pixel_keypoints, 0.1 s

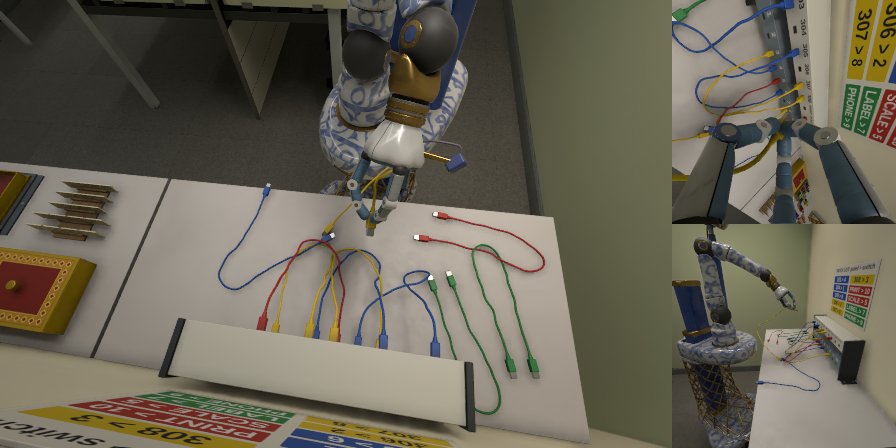R 63 -14 502, -22 88 41, -75 12 -65, 6, tips 0 -14 145, 4 1 144, -13 8 145. Base. Camera 1566, -5 -42 -90

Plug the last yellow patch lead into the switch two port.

R572415581556514562548516572t499515492i496497497m515484487 B500500500
